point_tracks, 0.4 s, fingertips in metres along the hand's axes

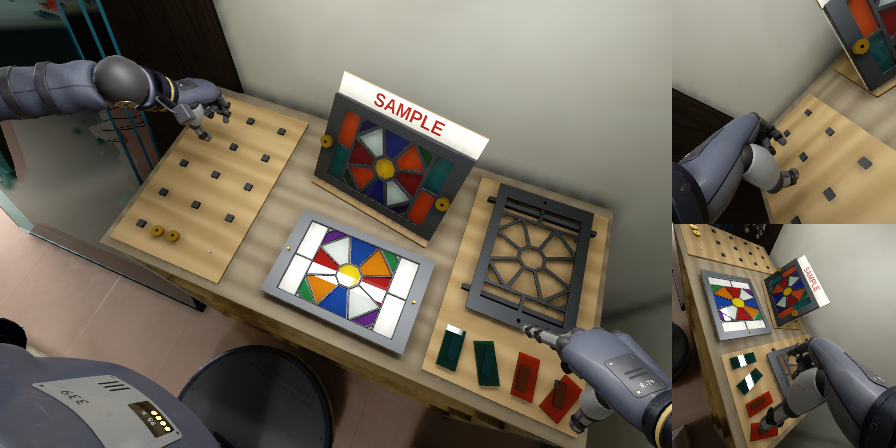R 275 191 459, 2 45 89, -27 -86 44, 72, tips 15 -12 123, 15 106 124, 6 44 74, -10 40 66, -21 39 60. L -252 -205 758, 2 42 91, -57 75 -34, 25, tips 15 -19 124, 15 -75 126, 6 -43 74, -10 -40 66, -21 -39 59. Base. Camera 708, -3 -42 -91
0: (614.2, 362.3, 0.352)
1: (571.3, 411.9, 0.438)
2: (532.8, 336.7, 0.479)
3 thumb: (0.015, -0.012, 0.123)
4 index: (0.015, 0.106, 0.124)
5 middle: (0.006, 0.044, 0.074)
6 ring: (-0.010, 0.040, 0.066)
7 little: (-0.021, 0.039, 0.060)
10: (193.8, 81.2, 0.649)
11: (207.9, 132.7, 0.751)
12: (222.4, 118.6, 0.766)
13 thumb: (0.015, -0.019, 0.124)
14 index: (0.015, -0.075, 0.126)
15 middle: (0.006, -0.043, 0.074)
16 ring: (-0.010, -0.040, 0.066)
17 little: (-0.021, -0.039, 0.059)
base: (0.000, 0.000, 0.000)

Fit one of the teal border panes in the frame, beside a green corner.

0: (606.6, 362.6, 0.354)
1: (568.7, 406.4, 0.445)
2: (524.2, 335.5, 0.481)
4 index: (0.016, 0.106, 0.124)
6 ring: (-0.010, 0.041, 0.066)
10: (193.8, 81.1, 0.649)
11: (207.9, 132.6, 0.751)
12: (222.4, 118.5, 0.766)
15 middle: (0.006, -0.044, 0.074)
16 ring: (-0.010, -0.041, 0.066)
17 little: (-0.022, -0.039, 0.059)
